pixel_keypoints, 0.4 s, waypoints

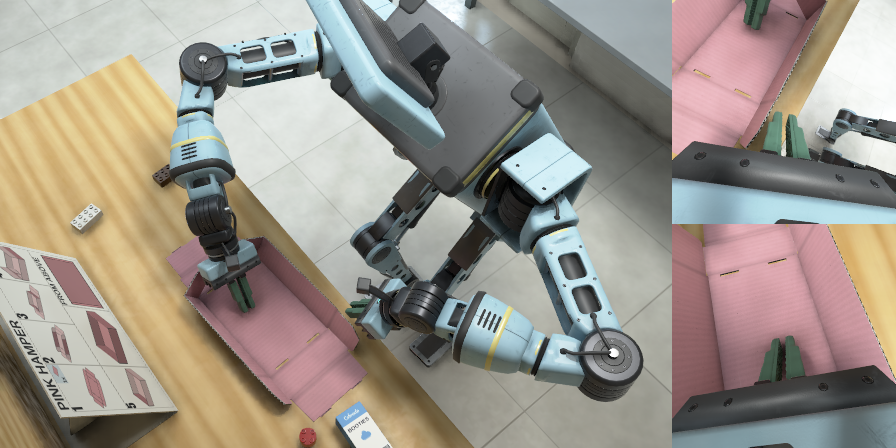R -184 163 1464, 30 87 40, -78 46 -42, 7. L 37 169 1416, -56 12 82, 54 -70 47, 7. Base. Camera 2146, 0 -53 -85

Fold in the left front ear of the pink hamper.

R389546505417614506403626504 L534655494501644494492664492 B500500500
